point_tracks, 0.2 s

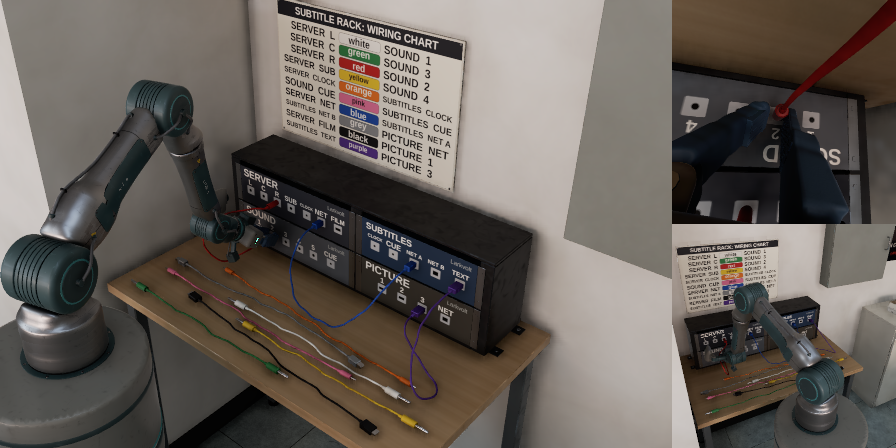R -189 28 2084, 45 10 89, -77 -45 45, 19. Base. Camera 1170, -1 -85 -52
0: (239.7, 229.2, 1.978)
1: (270.2, 236.7, 2.075)
2: (259.5, 230.0, 2.093)
base: (0.000, 0.000, 0.000)

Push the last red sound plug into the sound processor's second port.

0: (237.8, 230.3, 1.975)
1: (269.7, 238.4, 2.070)
2: (256.5, 230.2, 2.092)
